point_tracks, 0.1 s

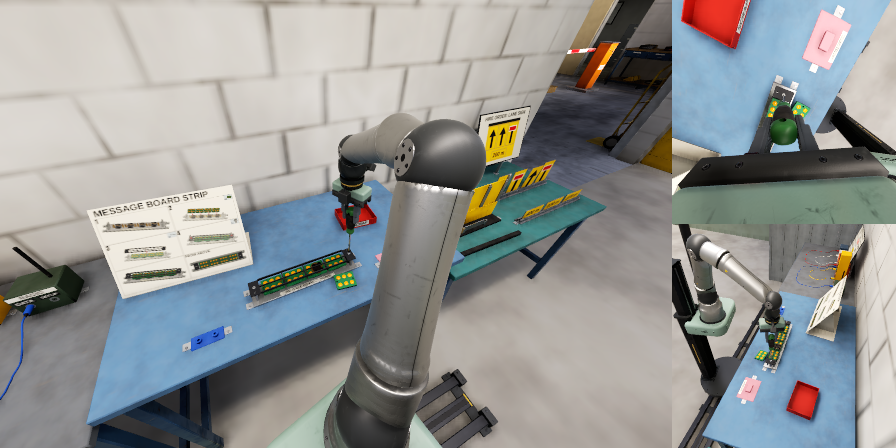R 47 -23 769, 1 75 66, 78 40 -48, 31. Base. Camera 714, 0 -75 -66
0: (350.7, 183.6, 0.690)
1: (343.3, 212.7, 0.781)
2: (356.2, 219.0, 0.757)
base: (0.000, 0.000, 0.000)

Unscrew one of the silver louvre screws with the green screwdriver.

0: (350.7, 183.8, 0.690)
1: (344.4, 213.5, 0.779)
2: (354.9, 218.6, 0.760)
